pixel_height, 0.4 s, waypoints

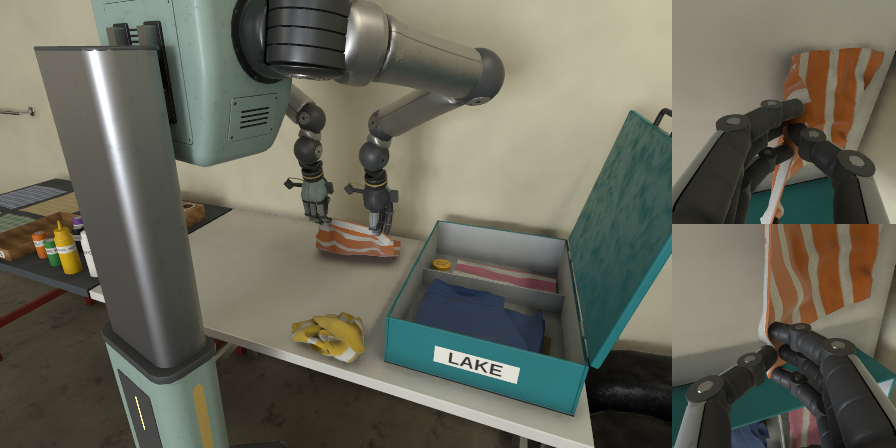R 119 484 1063, 12 96 25, 39 -27 88, 0, tips 0 -15 144, 23 -4 145, 0 2 148, -23 -6 144. L -49 484 1136, 12 96 25, 40 -28 87, 0, tips 0 12 145, 23 7 144, 0 -6 149, -23 5 144. Base. Camera 648, 0 41 91, 100 1 0

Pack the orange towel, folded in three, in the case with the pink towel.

R366270073479500509500t500508497i500498499m500491496r500501500 L306258072478500510500t500487495i500500500m500512495r500501499 B500500500
